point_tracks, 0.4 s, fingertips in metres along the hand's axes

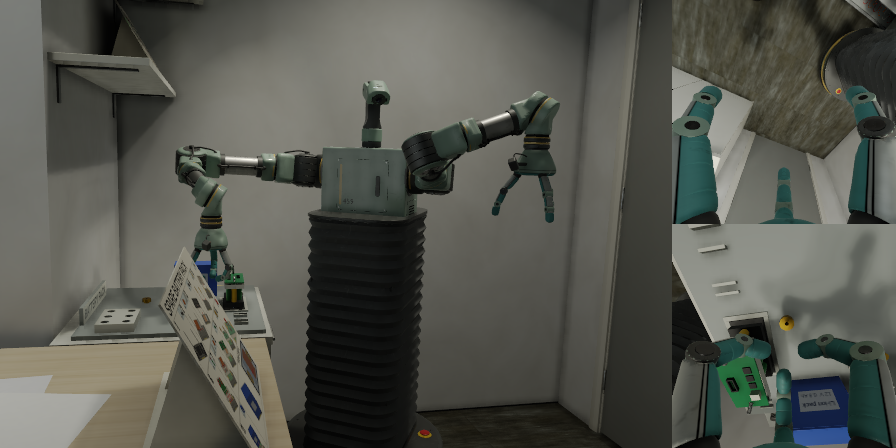R -348 157 1561, -3 99 14, -90 -9 42, 33, tips 0 -24 132, 22 13 132, -21 12 133. L 466 -27 1336, -3 99 13, -93 -8 35, 142, tips 0 82 147, 71 -41 147, -71 -41 147. Base. Camera 470, 3 -99 -13
0: (210.2, 236.7, 1.544)
1: (218.0, 280.4, 1.550)
2: (202.6, 277.9, 1.572)
3 thumb: (0.000, -0.024, 0.132)
4 index: (0.022, 0.013, 0.132)
5 middle: (-0.021, 0.012, 0.133)
10: (534.3, 161.0, 1.320)
11: (495.3, 209.3, 1.365)
12: (567.0, 213.9, 1.308)
13 thumb: (0.000, 0.082, 0.147)
14 index: (0.071, -0.041, 0.147)
15 middle: (-0.071, -0.041, 0.147)
base: (0.000, 0.000, 0.000)

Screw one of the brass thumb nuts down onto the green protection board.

0: (208.0, 255.6, 1.541)
1: (215.2, 299.6, 1.543)
2: (200.8, 296.5, 1.570)
10: (534.1, 160.9, 1.321)
11: (495.2, 209.2, 1.366)
12: (566.9, 213.8, 1.309)
